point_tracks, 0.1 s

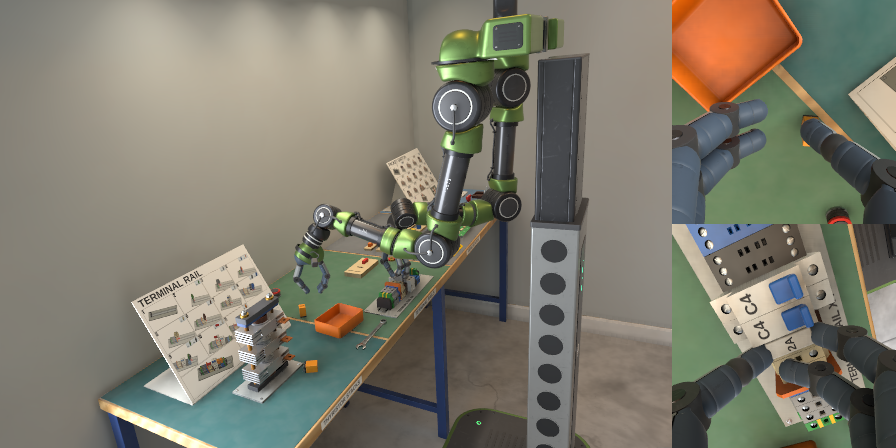R 203 171 1687, 16 95 27, 66 10 -75, 13, tips 0 -16 144, 12 25 147, -12 3 141. L -71 200 1547, 9 95 31, -98 14 -14, 23, tips 0 20 145, 12 -20 147, -12 -20 147. Base. Camera 779, -10 -95 -31
0: (390.2, 240.0, 1.655)
1: (391.0, 272.2, 1.700)
2: (398.2, 273.9, 1.675)
3: (0.000, -0.016, 0.144)
4: (0.012, 0.025, 0.147)
5: (-0.012, 0.003, 0.141)
10: (308.1, 251.4, 1.510)
11: (305.6, 288.0, 1.544)
12: (319.1, 285.9, 1.550)
13: (0.000, 0.020, 0.145)
14: (0.012, -0.020, 0.147)
15: (-0.012, -0.020, 0.147)
base: (0.000, 0.000, 0.000)

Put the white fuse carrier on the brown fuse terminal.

0: (390.7, 243.4, 1.659)
1: (392.8, 275.8, 1.699)
2: (397.2, 276.9, 1.684)
3: (0.000, -0.001, 0.138)
4: (0.012, -0.006, 0.135)
10: (308.1, 251.4, 1.510)
11: (305.5, 288.1, 1.544)
12: (319.1, 285.9, 1.550)
13: (0.000, 0.021, 0.145)
15: (-0.012, -0.019, 0.147)
